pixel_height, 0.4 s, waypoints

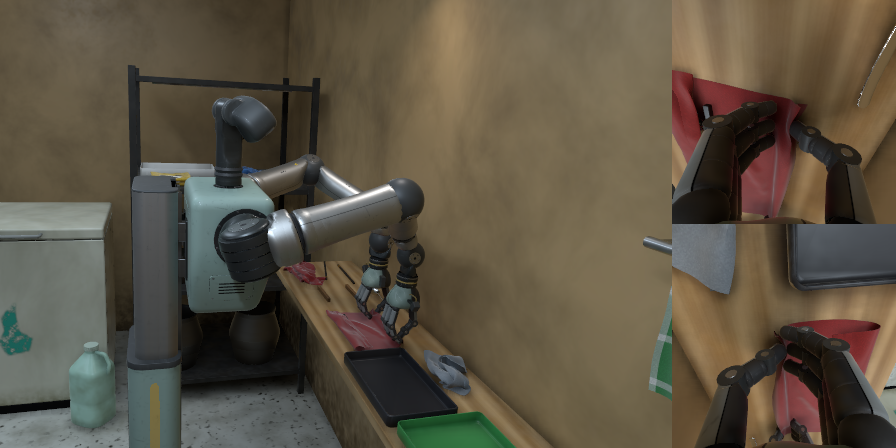R 214 655 1485, -7 100 -3, -95 -7 -30, 0, tips 0 -6 143, 23 5 145, 0 10 147, -23 5 145. L 157 675 1696, -4 100 -2, 95 5 30, 15, tips 0 15 142, 23 -17 145, 0 -18 145, -23 -17 145. Base. Camera 691, 1 23 97, 100 -6 0

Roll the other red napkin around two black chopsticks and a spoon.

Rt500505498i500500500m500494498r500501500 L370311015500500500492t500496500i500502500m500504500r500504500 B500500500
